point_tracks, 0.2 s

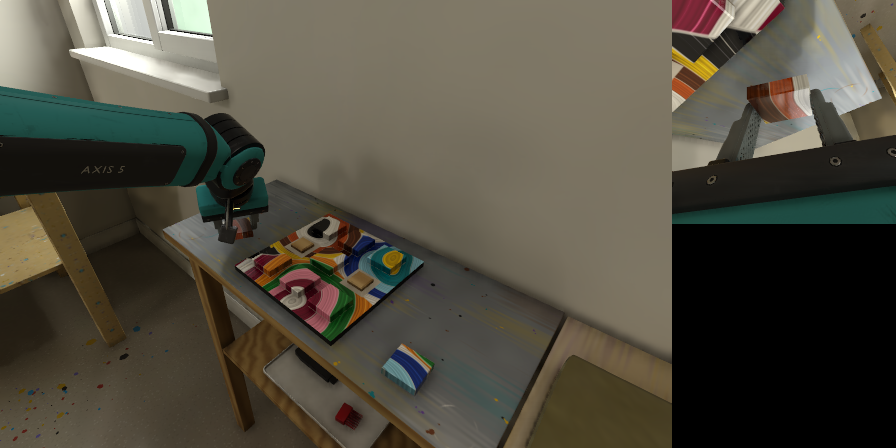R -191 2 705, -17 46 87, -94 18 -28, 51. Camera 448, 0 -83 -55
0: (231.4, 191.0, 0.601)
1: (254.7, 221.0, 0.715)
2: (217.2, 227.6, 0.695)

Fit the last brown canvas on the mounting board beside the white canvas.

0: (227.5, 189.7, 0.594)
1: (256.3, 221.4, 0.705)
2: (223.3, 223.9, 0.698)
